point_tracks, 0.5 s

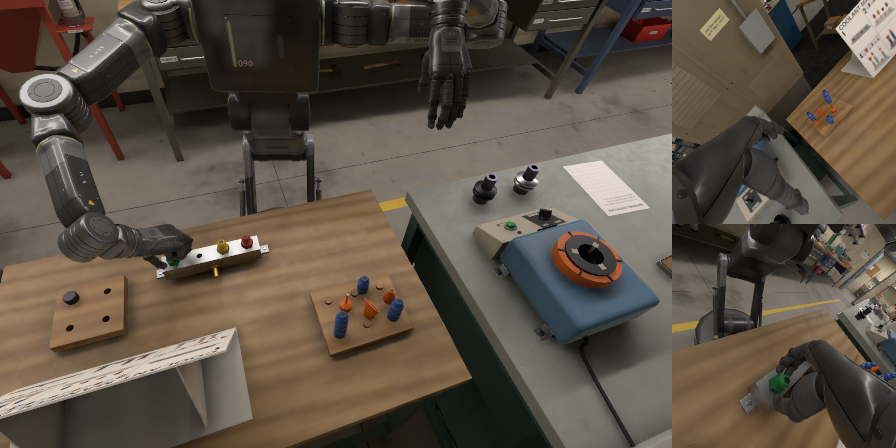R -385 79 857, -5 62 78, 69 -55 48, 32, tips 11 25 123, 25 69 125, 7 73 125, -10 42 58, -22 41 52. L 186 -240 738, -6 62 78, -7 -78 62, 96, tips 15 12 123, 21 -106 124, 4 -106 125, -13 -107 122, -28 -104 102. Base. Camera 1640, 6 -62 -78
0: (152.6, 225.1, 0.763)
1: (160.0, 263.4, 0.844)
2: (180.0, 250.3, 0.869)
3: (0.011, 0.025, 0.123)
4: (0.025, 0.069, 0.125)
5: (0.007, 0.073, 0.125)
6: (-0.010, 0.042, 0.058)
7: (-0.022, 0.041, 0.052)
10: (444.5, 44.0, 0.644)
11: (421.1, 87.6, 0.774)
12: (433.9, 121.4, 0.703)
13: (0.015, 0.012, 0.123)
14: (0.021, -0.106, 0.124)
15: (0.004, -0.106, 0.125)
16: (-0.013, -0.107, 0.122)
17: (-0.028, -0.104, 0.102)
base: (0.000, 0.000, 0.000)

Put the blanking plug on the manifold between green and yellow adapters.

0: (150.2, 219.8, 0.748)
1: (162.3, 262.9, 0.825)
2: (173.8, 242.4, 0.860)
3: (0.015, 0.021, 0.124)
4: (0.024, 0.073, 0.125)
5: (0.006, 0.073, 0.125)
6: (-0.010, 0.041, 0.064)
7: (-0.022, 0.040, 0.057)
10: (444.8, 44.2, 0.644)
11: (421.3, 87.8, 0.774)
12: (434.2, 121.6, 0.703)
